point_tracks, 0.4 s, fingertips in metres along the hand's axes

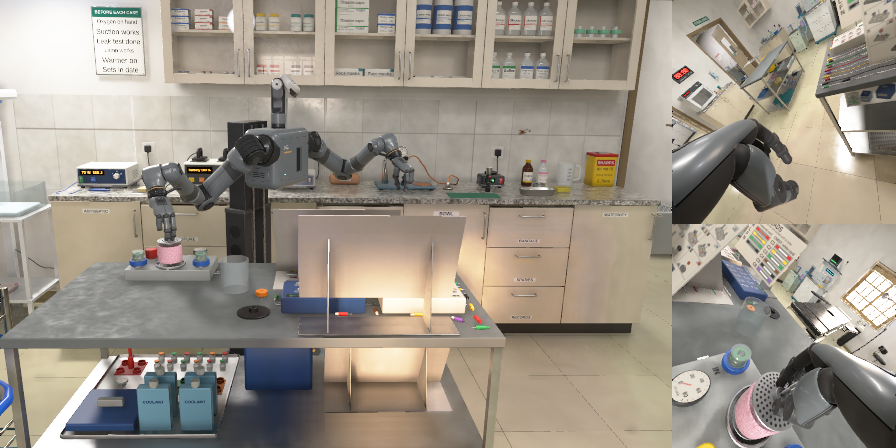R -579 39 1941, 0 97 23, 47 20 -86, 13, tips 16 35 123, 25 65 125, 6 62 124, -14 42 56. L 297 -164 2511, -1 97 24, -72 -17 67, 12, tips 17 -27 123, 25 -66 125, 6 -44 75, -13 -40 67. Base. Camera 656, 2 -97 -24
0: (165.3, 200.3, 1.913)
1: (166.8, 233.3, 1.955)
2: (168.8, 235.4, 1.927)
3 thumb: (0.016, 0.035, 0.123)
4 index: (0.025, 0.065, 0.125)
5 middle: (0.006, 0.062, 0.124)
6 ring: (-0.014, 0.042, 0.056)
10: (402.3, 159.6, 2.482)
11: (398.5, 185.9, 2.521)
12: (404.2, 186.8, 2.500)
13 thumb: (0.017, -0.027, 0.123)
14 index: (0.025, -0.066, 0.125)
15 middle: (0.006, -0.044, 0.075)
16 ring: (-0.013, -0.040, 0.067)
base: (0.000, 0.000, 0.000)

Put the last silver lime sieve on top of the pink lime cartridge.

0: (165.3, 200.9, 1.914)
1: (166.7, 233.8, 1.957)
2: (168.9, 236.1, 1.927)
3 thumb: (0.016, 0.034, 0.123)
4 index: (0.025, 0.067, 0.125)
5 middle: (0.006, 0.064, 0.124)
6 ring: (-0.013, 0.042, 0.056)
10: (402.4, 159.6, 2.482)
11: (398.6, 185.9, 2.521)
12: (404.3, 186.8, 2.499)
15 middle: (0.006, -0.044, 0.074)
16 ring: (-0.013, -0.040, 0.066)
